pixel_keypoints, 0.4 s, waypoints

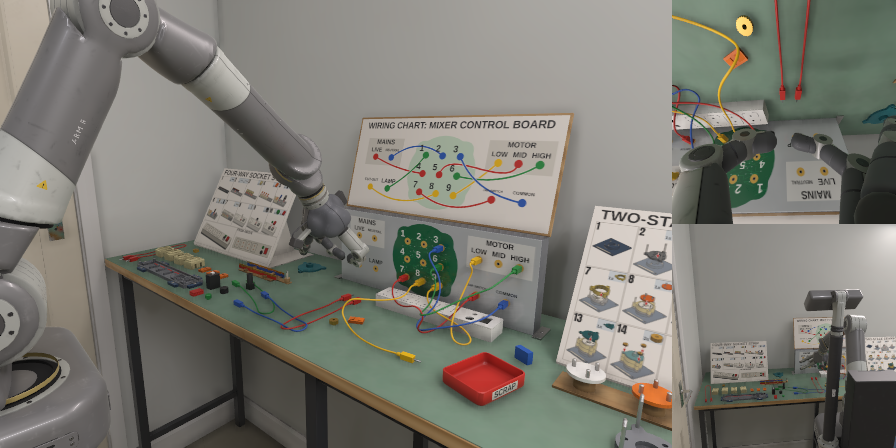R 26 81 1013, 38 74 56, -66 -21 72, 17, tips 0 -21 157, 30 125 157, 0 19 160, -30 124 157. Base. Camera 416, -1 -98 -22

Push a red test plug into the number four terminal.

R480503532508564522498555530t500500500i500501499m500500500r500500500 B500500500
